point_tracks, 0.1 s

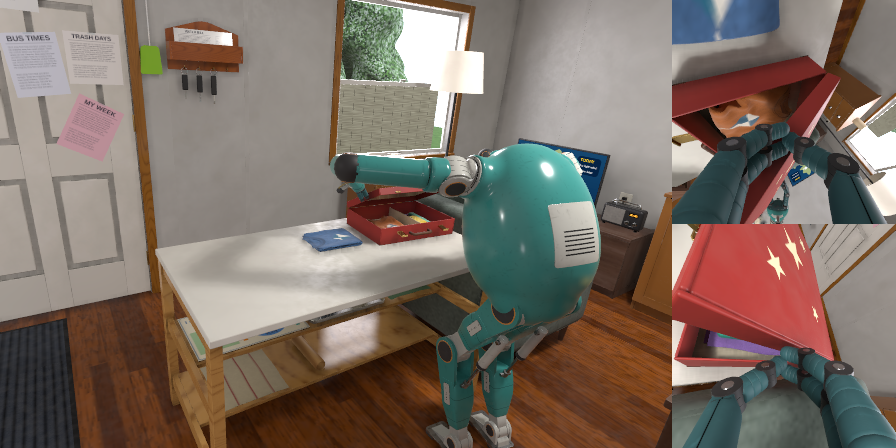R 505 -167 2002, -76 60 26, -38 -73 57, 0, tips 0 -5 145, 12 4 145, -12 3 146. L 113 -118 1799, 32 46 83, -39 -73 56, 0, tips 0 7 145, 12 -2 146, -12 -2 145. Base. Camera 684, 6 -94 -34
0: (464.1, 171.3, 1.970)
1: (443.8, 188.9, 1.996)
2: (441.6, 186.0, 2.007)
3: (0.000, -0.005, 0.145)
4: (0.012, 0.004, 0.145)
5: (-0.012, 0.003, 0.146)
10: (353.9, 179.5, 1.699)
11: (360.9, 193.4, 1.804)
12: (362.9, 196.7, 1.793)
13: (0.000, 0.007, 0.145)
14: (0.012, -0.002, 0.146)
15: (-0.012, -0.002, 0.145)
base: (0.000, 0.000, 0.000)

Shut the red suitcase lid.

0: (464.4, 173.8, 1.966)
1: (444.2, 191.5, 1.991)
2: (441.9, 188.6, 2.002)
3: (0.000, -0.003, 0.144)
4: (0.012, 0.004, 0.146)
5: (-0.012, 0.001, 0.145)
10: (355.3, 182.2, 1.699)
11: (362.4, 196.2, 1.803)
12: (364.5, 199.4, 1.792)
13: (0.000, 0.005, 0.144)
